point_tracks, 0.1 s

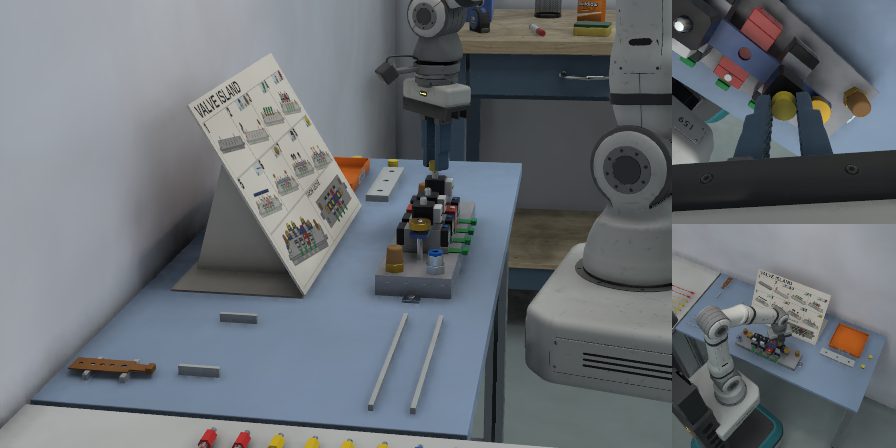R 153 -97 1715, 2 95 31, -53 -25 81, 19. Camera 566, -2 -95 -31
0: (435.5, 81.8, 1.678)
1: (442.5, 162.0, 1.699)
2: (427.2, 156.8, 1.731)

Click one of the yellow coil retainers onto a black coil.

0: (435.5, 84.5, 1.679)
1: (438.7, 163.4, 1.708)
2: (430.8, 160.7, 1.724)
